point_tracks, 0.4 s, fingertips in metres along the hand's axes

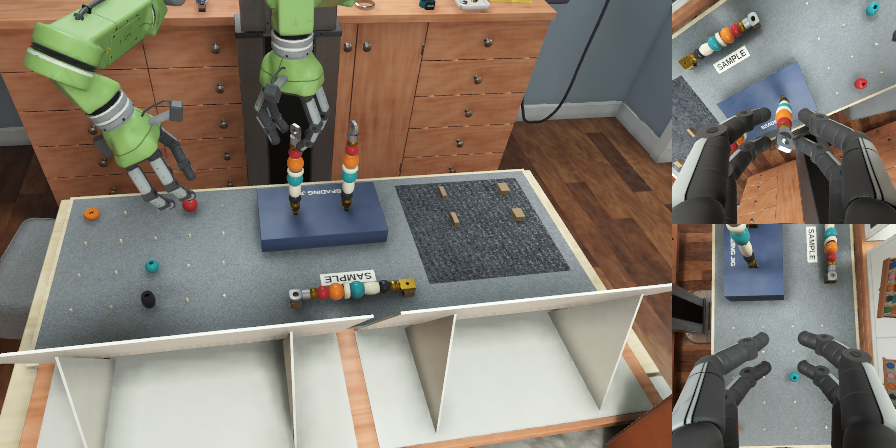R -252 -59 848, 37 61 71, 16 71 -69, 30, tips 18 -23 147, 18 23 147, -18 23 146, -18 -23 147. L -72 -149 875, -6 70 71, -94 -27 19, 28, tips 18 22 147, 18 -22 147, -18 -22 146, -18 22 147. Base. Camera 757, 6 -70 -71
0: (129.6, 131.9, 0.763)
1: (178.2, 176.3, 0.865)
2: (176.9, 196.9, 0.831)
3 thumb: (0.018, -0.023, 0.147)
4 index: (0.018, 0.023, 0.147)
5 middle: (-0.018, 0.023, 0.146)
6 ring: (-0.018, -0.023, 0.147)
10: (291.3, 67.2, 0.789)
11: (277.8, 129.7, 0.879)
12: (304.9, 136.7, 0.870)
13 thumb: (0.018, 0.022, 0.147)
14 index: (0.018, -0.022, 0.147)
15 middle: (-0.018, -0.022, 0.146)
16 ring: (-0.018, 0.022, 0.147)
base: (0.000, 0.000, 0.000)

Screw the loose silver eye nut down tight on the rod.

0: (129.7, 131.9, 0.763)
1: (178.3, 176.3, 0.865)
2: (176.9, 196.7, 0.831)
5 middle: (-0.018, 0.023, 0.147)
6 ring: (-0.018, -0.024, 0.147)
10: (295.7, 67.6, 0.789)
11: (280.7, 134.0, 0.871)
12: (309.9, 133.9, 0.876)
13 thumb: (0.018, 0.023, 0.147)
15 middle: (-0.018, -0.023, 0.146)
